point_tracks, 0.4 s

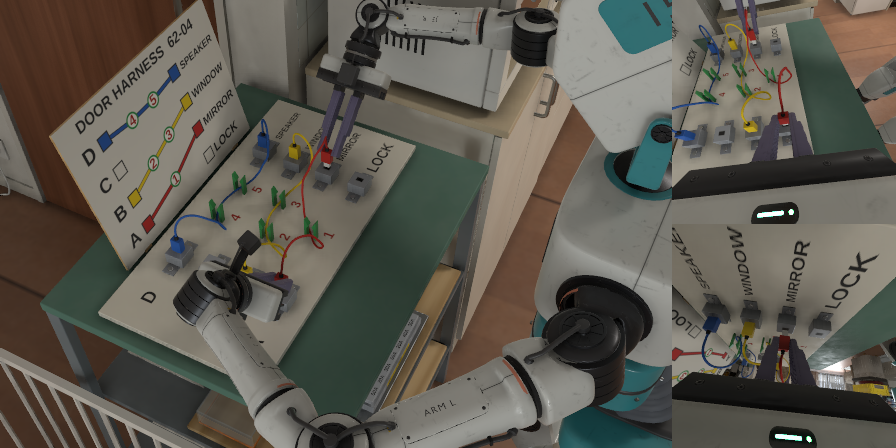R -12 -143 1545, -32 94 11, 89 34 -29, 19. L -95 97 1334, 32 -1 95, 89 34 -30, 19. Base. Camera 1144, 0 -66 -75
0: (349.4, 86.9, 1.531)
1: (319.8, 144.3, 1.550)
2: (338.0, 150.7, 1.539)
10: (245.5, 288.6, 1.221)
11: (287.2, 286.6, 1.328)
12: (266.6, 278.0, 1.340)
base: (0.000, 0.000, 0.000)

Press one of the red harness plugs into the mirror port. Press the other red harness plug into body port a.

0: (349.4, 90.6, 1.539)
1: (324.2, 149.2, 1.555)
2: (333.6, 152.5, 1.549)
10: (246.0, 292.9, 1.228)
11: (282.0, 288.6, 1.339)
12: (271.4, 284.1, 1.345)
